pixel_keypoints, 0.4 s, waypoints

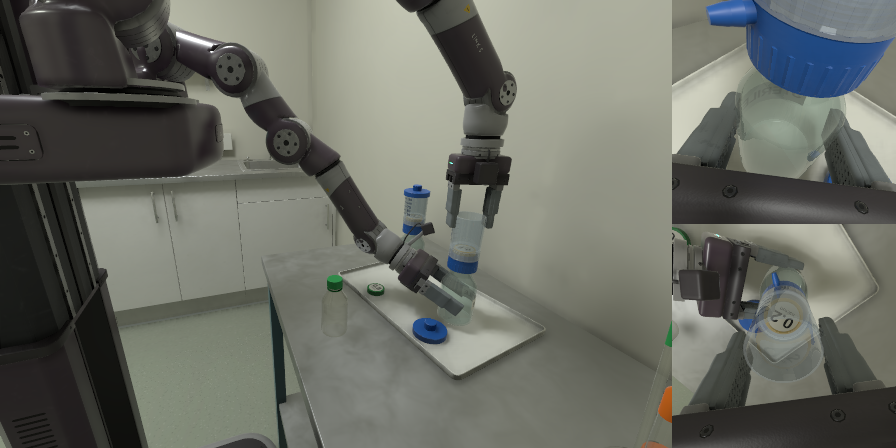R 255 -7 595, -1 94 33, 100 2 -2, 58. L 255 154 649, 78 56 -27, -48 28 -83, 70. Base. Camera 406, 1 -95 -33

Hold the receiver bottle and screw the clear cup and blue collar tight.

R641400501615488540649501460 L572557500617622508623596493 B500500500
